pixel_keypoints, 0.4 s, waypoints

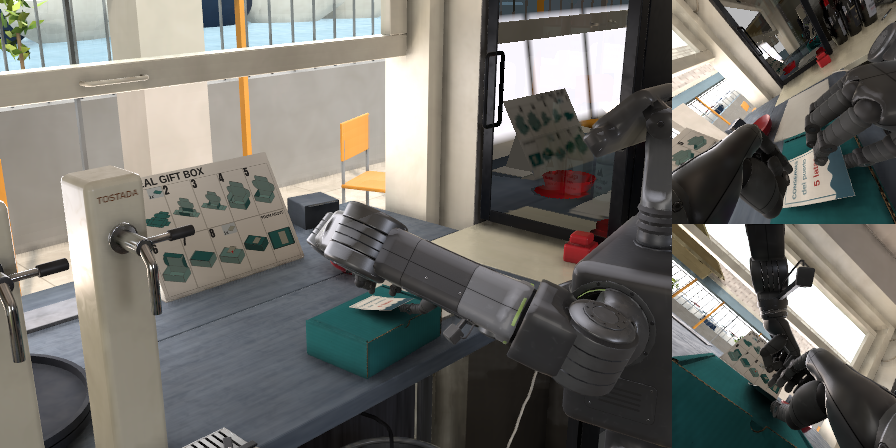R 127 146 1540, -57 34 75, -45 -89 6, 20, tips 15 29 125, 21 63 126, 4 64 125, -13 64 121, -27 66 110. L 70 132 1590, 13 83 54, -37 54 -76, 0, tips 21 -44 80, 17 -48 124, 6 -43 75, -10 -40 66, -22 -38 60. Base. Camera 729, -2 -95 -31

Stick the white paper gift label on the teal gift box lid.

R602583501567621501558598501t500500500i500500500m500500500r500500500l500500500 L528528500t500499500i500500500m500501500r500500500l500500500 B500500500
